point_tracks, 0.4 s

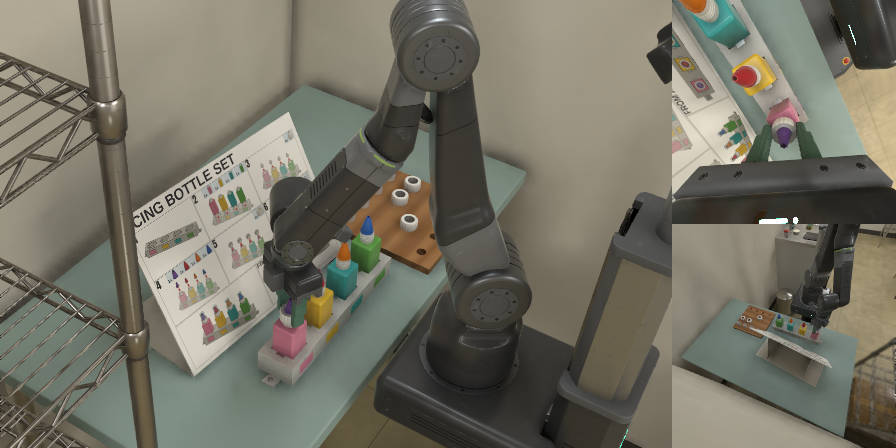R -75 144 1533, -6 75 66, 53 58 -61, 34. Base. Camera 1242, 6 -75 -65
0: (291.9, 257.2, 1.454)
1: (281.5, 299.5, 1.549)
2: (298.0, 320.5, 1.516)
base: (0.000, 0.000, 0.000)

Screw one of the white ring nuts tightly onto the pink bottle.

0: (292.0, 256.9, 1.455)
1: (291.4, 305.8, 1.540)
2: (287.8, 314.1, 1.525)
